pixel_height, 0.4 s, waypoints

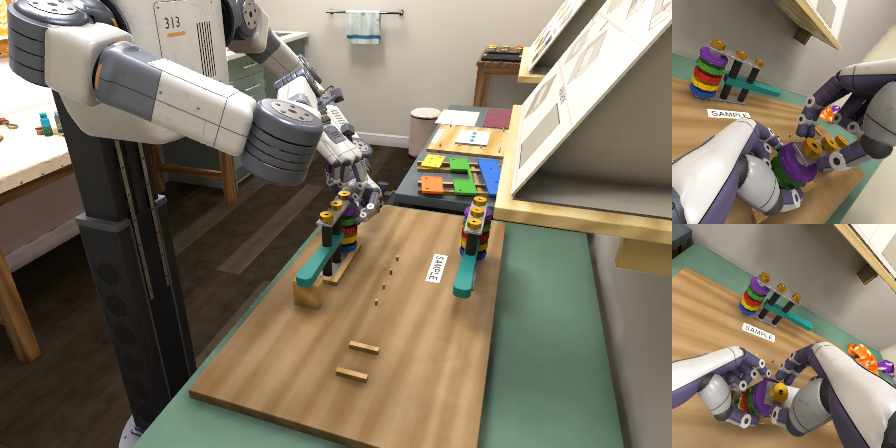R 13 407 919, 0 100 0, 78 0 -63, 31, tips 13 24 124, 24 69 125, 8 71 125, -10 40 61, -22 39 55. L 19 464 923, -54 34 -77, -82 0 57, 32, tips 15 -14 124, 15 -77 125, 6 -45 63, -10 -43 56, -22 -42 51. Base. Camera 567, 0 46 89, 100 1 0

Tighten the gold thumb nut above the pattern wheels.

R343190160500463500499t502500500i500500500m499499500r500501504l500499504 L346215102500500500485t499485498i501514498m500500500r500500500l501501501 B500501500
